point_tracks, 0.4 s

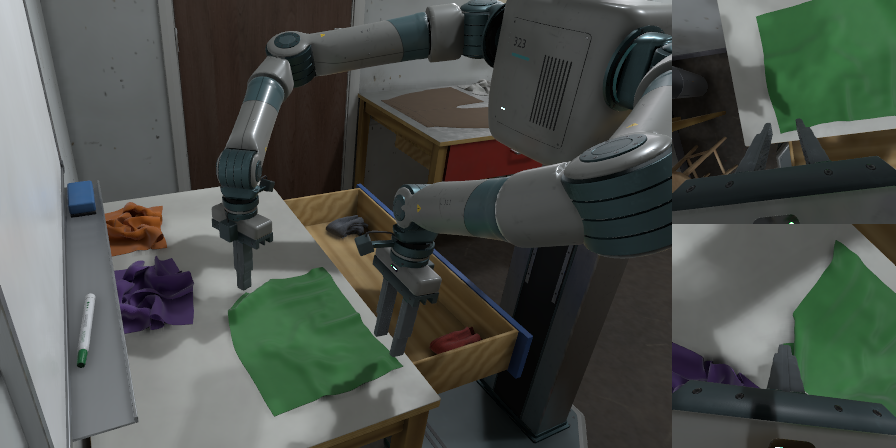R -193 123 1095, -5 87 48, 78 34 -53, 0. L 94 202 916, -14 88 45, -43 -46 78, 44. Base. Camera 1469, 5 -87 -49
0: (241.1, 232.1, 1.037)
1: (240.0, 279.5, 1.101)
2: (246.5, 283.2, 1.090)
10: (402.1, 281.0, 0.862)
11: (379.3, 326.6, 0.941)
12: (398.1, 349.7, 0.891)
base: (0.000, 0.000, 0.000)

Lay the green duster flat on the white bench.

0: (239.3, 240.6, 1.041)
1: (238.3, 287.0, 1.106)
2: (245.2, 290.8, 1.095)
10: (402.0, 281.0, 0.862)
11: (379.3, 326.5, 0.941)
12: (398.0, 349.7, 0.891)
